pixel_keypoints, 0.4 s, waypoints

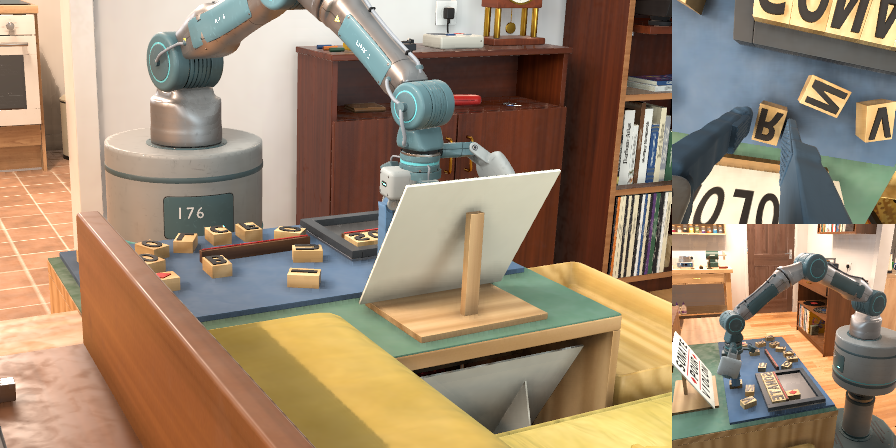R 129 52 1546, -3 96 28, 94 -7 33, 40. Base. Camera 515, 2 -96 -28

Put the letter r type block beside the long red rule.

R580450502560558502593553502 B500500500
